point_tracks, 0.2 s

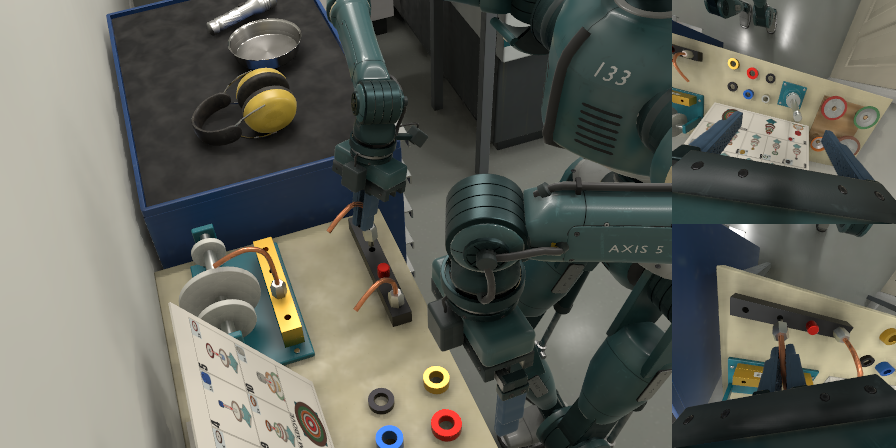R 43 -7 1246, -8 80 59, 71 46 -53, 7. L 137 144 764, 10 69 71, 33 65 -68, 110. Base. Camera 997, -10 -69 -71
0: (370.2, 154.1, 1.174)
1: (356.0, 214.7, 1.253)
2: (368.5, 222.6, 1.238)
10: (480.5, 293.1, 0.678)
11: (508.1, 426.3, 0.719)
12: (447.6, 321.3, 0.808)
base: (0.000, 0.000, 0.000)

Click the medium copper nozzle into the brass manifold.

0: (362.3, 148.8, 1.143)
1: (349.3, 211.6, 1.221)
2: (358.2, 218.1, 1.209)
10: (480.5, 293.2, 0.678)
11: (508.1, 426.4, 0.719)
12: (447.6, 321.4, 0.808)
